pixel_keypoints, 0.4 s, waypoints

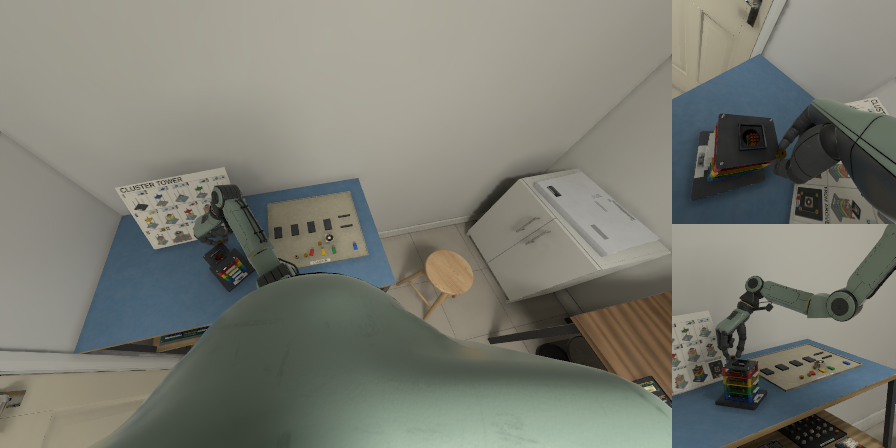R -460 68 881, 0 52 85, -98 16 -9, 9, tips 19 37 149, 21 77 150, 8 53 90, -13 49 79. Base. Camera 941, 0 -53 -85

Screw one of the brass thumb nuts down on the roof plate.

R368500500385522500380525499t500504499i500497500m500500499r500500500 B500500500
